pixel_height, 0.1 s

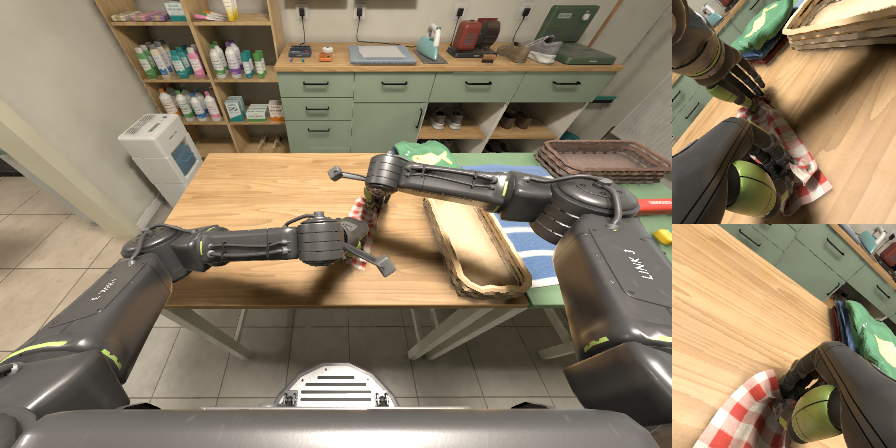R 99 464 461, 1 100 2, 19 -2 98, 0, tips 15 44 121, 20 57 124, 4 59 123, -12 57 121, -28 59 109. L 44 464 297, 3 100 7, -46 7 -88, 0, tips 16 -47 119, 22 -59 124, 4 -59 123, -13 -59 122, -27 -60 110. Base. Head 0 50. Camera 478, 0 77 64, 100 0 0

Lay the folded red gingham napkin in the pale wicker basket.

R369205014500500500500t504523488i500484494m500494498r500498500l500498500 L353251013502500499500t503481490i498515495m501507498r500501500l500502500 B500500500
